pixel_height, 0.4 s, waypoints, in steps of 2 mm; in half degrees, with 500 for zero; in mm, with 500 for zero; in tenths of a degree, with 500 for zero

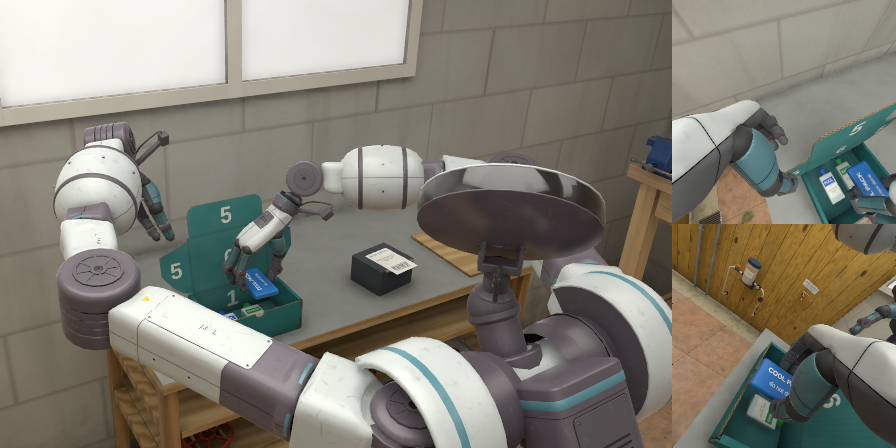R -135 828 1365, -7 100 4, -83 -4 -56, 53, tips 21 18 153, 30 91 155, 6 91 154. L -339 731 1391, 48 87 -12, 42 -35 -84, 55, tips 21 -21 153, 30 -95 155, 6 -96 155. Base. Camera 1784, 2 45 89, 100 -5 0

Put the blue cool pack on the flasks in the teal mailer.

R245281477500500501485t501515498i500490498m500495499 L163230526500500500501t500500500i500500500 B500500500
